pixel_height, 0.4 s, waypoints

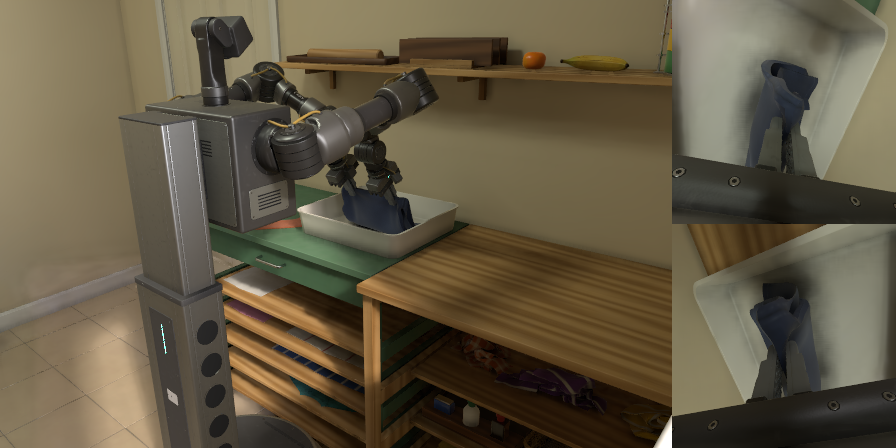R 162 558 1765, 36 85 39, -57 53 -63, 7. L 38 557 1879, 36 85 39, 57 -53 63, 7. Base. Camera 704, -1 34 94, 100 4 0

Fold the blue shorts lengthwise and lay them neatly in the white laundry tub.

R390205131497500503497 L350195130497500503498 B500500500
